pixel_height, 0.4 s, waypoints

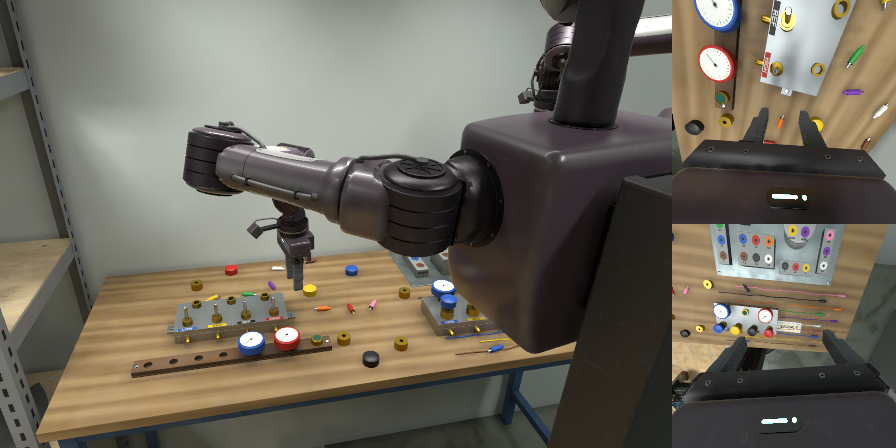R 474 328 1028, 0 100 0, 93 0 38, 110. L -92 569 914, 0 100 0, -37 0 93, 44. Base. Camera 673, 0 42 91, 100 -1 0

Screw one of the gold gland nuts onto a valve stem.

R537166344 L359272093500500500500 B500500500
